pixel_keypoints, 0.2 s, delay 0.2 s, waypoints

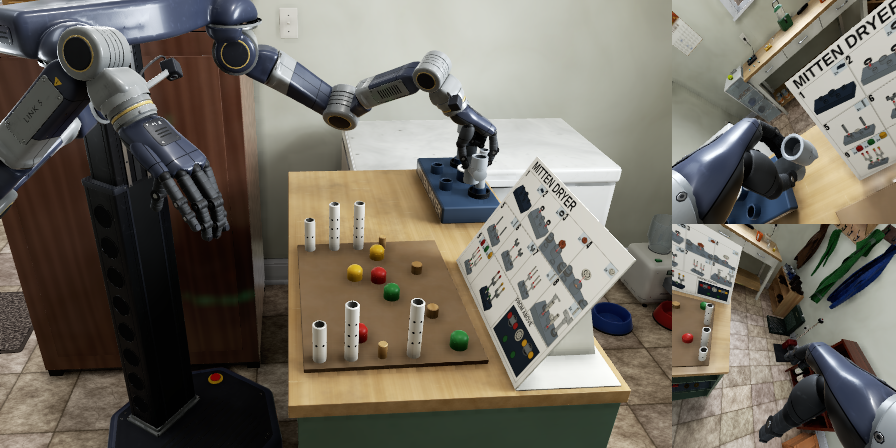R -204 -14 827, -1 88 48, 86 26 -45, 96, tips 15 -12 123, 21 106 124, 4 106 125, -13 107 122, -28 104 102. L 317 -139 1372, -1 88 48, -100 3 -8, 24, tips 15 -27 124, 23 -66 125, 6 -66 125, -10 -43 56, -22 -42 51. Base. Camera 756, 1 -88 -48

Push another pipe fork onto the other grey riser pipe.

R341360500321468500384500500 L651301555639374553651374552t502476492i499512497m500512495r500501500l501501501 B500501500
